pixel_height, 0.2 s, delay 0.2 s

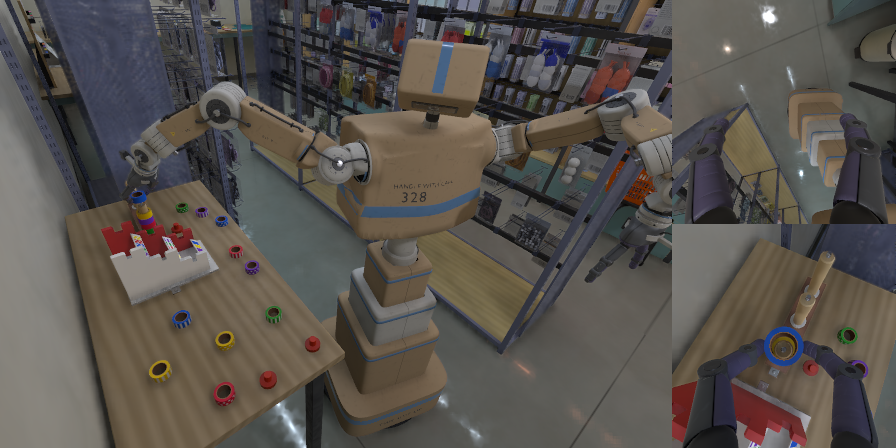R -595 598 905, -50 82 28, 49 0 87, 38, tips 0 -28 146, 0 27 146. L 684 538 575, 0 100 0, -94 0 -34, 126, tips 0 75 146, 0 -74 147. Base. Camera 772, 3 60 80, 100 -5 0

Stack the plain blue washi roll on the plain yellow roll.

R138196171500499500486t500511497i500484496 L612269234500500500500 B500500500
